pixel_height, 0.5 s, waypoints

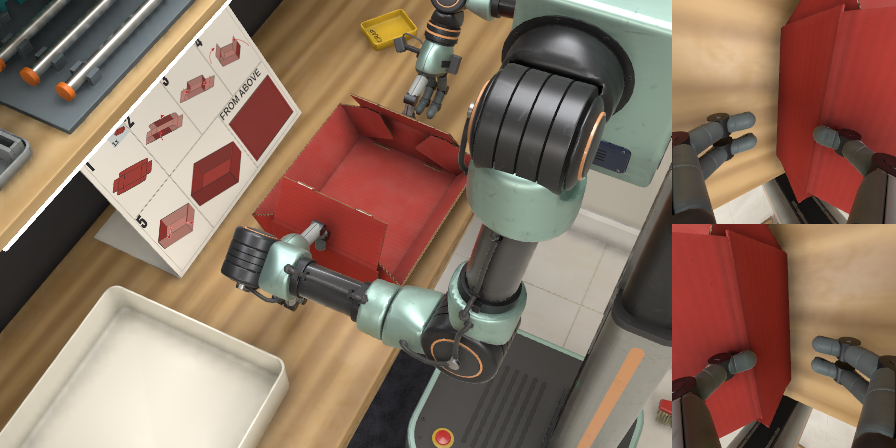R 88 1131 1004, -27 85 -45, 44 53 73, 52, tips 0 -35 131, 12 34 134, -12 34 134. L -99 1131 693, 28 85 45, 44 -53 73, 54, tips 0 37 133, 12 -35 134, -12 -34 134. Base. Camera 1202, -4 82 56, 100 5 0

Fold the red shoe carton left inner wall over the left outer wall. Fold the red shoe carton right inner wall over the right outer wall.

R413111103479500512501t500500500i500500500m500500500 L315248103521500488499t500500499i500500500m500500500 B500500500
